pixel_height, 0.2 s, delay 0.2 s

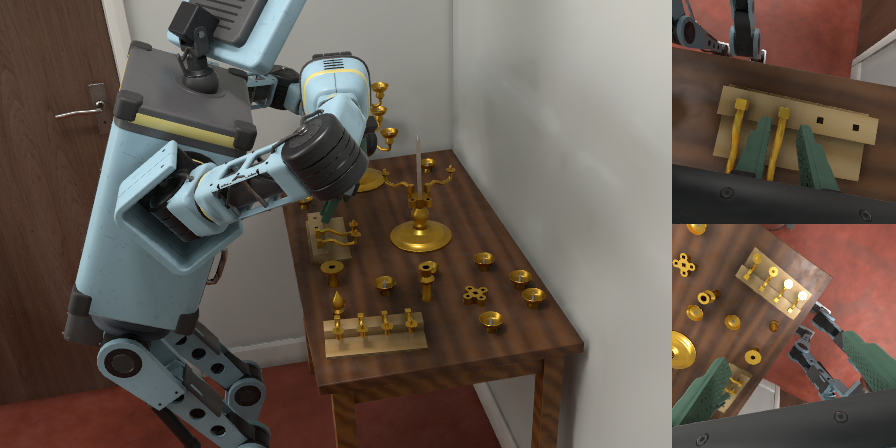R -40 672 1333, 0 100 0, -59 0 -81, 110. L -101 963 1720, -44 90 -4, -9 0 100, 26. Base. Camera 1055, -4 50 87, 100 8 0

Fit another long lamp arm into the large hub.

R342178383 L318228053500500500500 B500500500
